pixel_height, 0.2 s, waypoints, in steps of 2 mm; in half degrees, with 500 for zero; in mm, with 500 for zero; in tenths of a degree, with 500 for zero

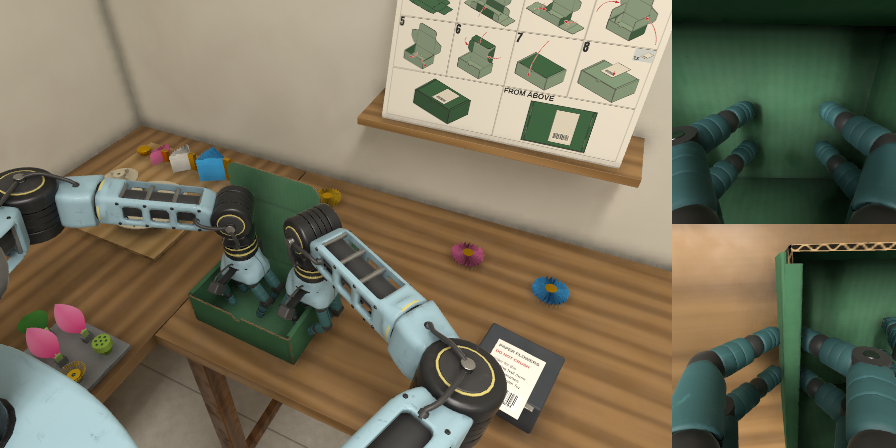R -62 705 548, -7 100 4, -87 -8 49, 6, tips 18 -9 129, 19 13 128, -19 13 129, -19 -8 129. L -182 732 621, 0 100 0, -89 0 47, 48, tips 19 34 130, 19 -30 130, -19 -30 130, -19 34 130. Base. Camera 1509, -2 66 75, 100 3 0

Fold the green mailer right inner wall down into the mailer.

R309317404497500494529t500481502i500511502m500512502r500481501 L252303382500501500510t500502501i500493501m500494501r500502500 B500500500
